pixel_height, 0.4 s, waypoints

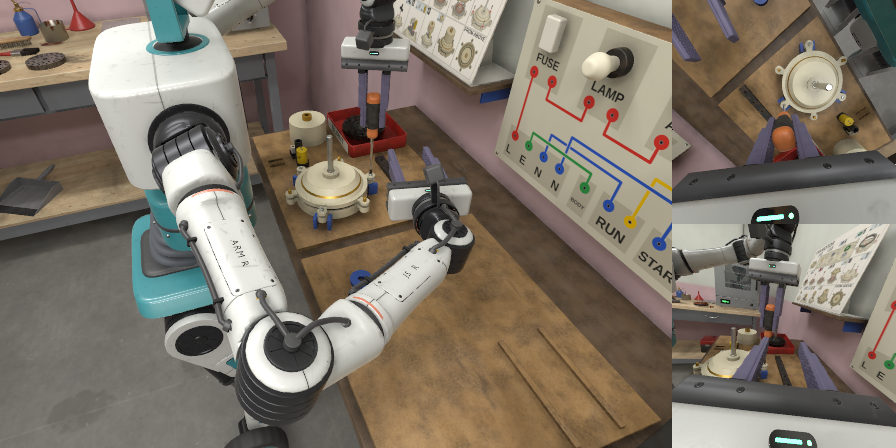R 129 440 675, -8 6 100, 100 -1 8, 56. L 70 444 828, 0 100 0, -98 0 18, 29. Base. Camera 649, -2 67 74, 100 2 0

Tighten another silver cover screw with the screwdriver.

R408155208500500500500 L372120201500600500471 B500500500
